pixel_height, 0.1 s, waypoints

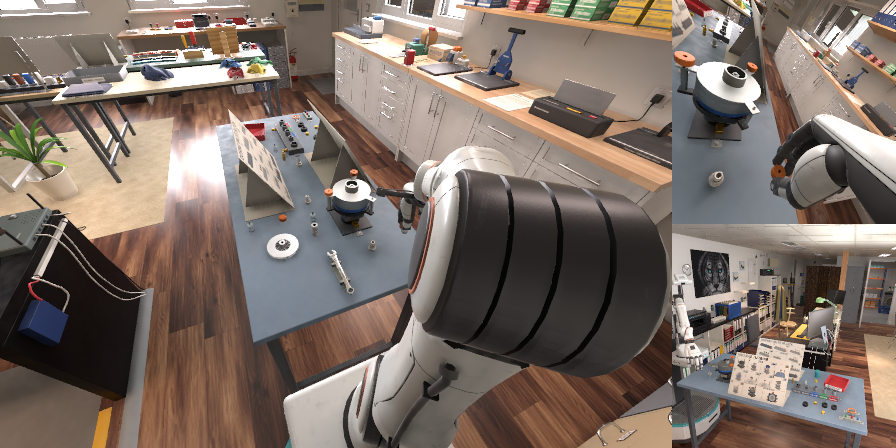R 219 576 579, 0 100 1, 22 -1 97, 14, tips 22 49 177, 36 87 179, 8 82 177, -14 61 79, -31 59 72. Base. Head -22 45. Camera 689, 0 71 71, 100 0 0

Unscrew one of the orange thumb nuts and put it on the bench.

R410232089499529500486t503518494i496486496m500495497r500500500l501500501
